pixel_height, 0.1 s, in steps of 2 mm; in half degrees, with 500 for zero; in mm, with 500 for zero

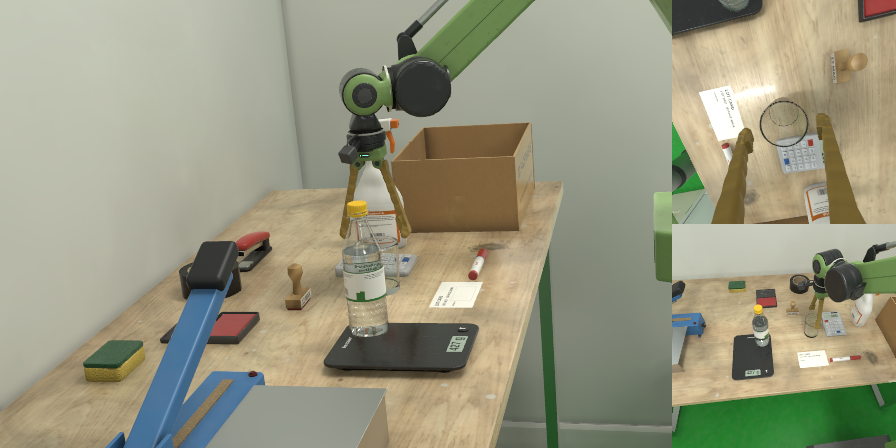R 14 544 1810, 0 100 0, -96 0 27, 96. Camera 1538, -3 28 96, 99 10 0

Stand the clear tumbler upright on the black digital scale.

R375240488
